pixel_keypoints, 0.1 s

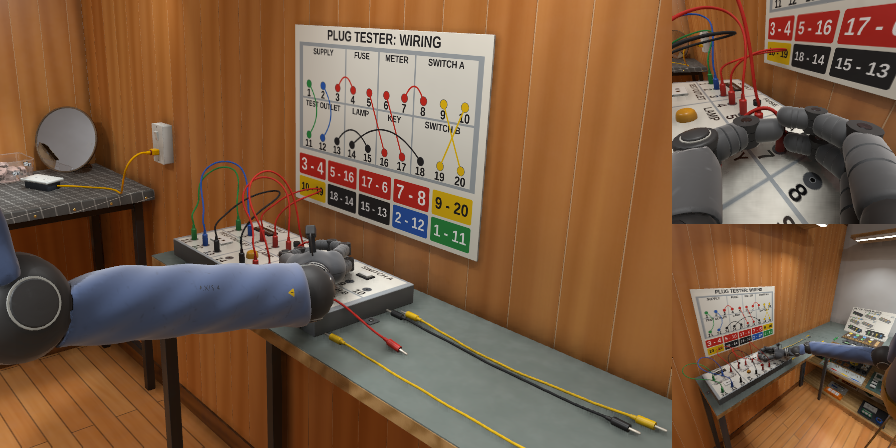R -35 54 1405, 2 -21 98, 100 -3 -2, 0, tips 0 -12 159, 15 2 159, -15 11 161. Base. Camera 546, 1 -95 -30

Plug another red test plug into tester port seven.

R479565500477539500486539500t500499498i500509499m500502498 B500500500
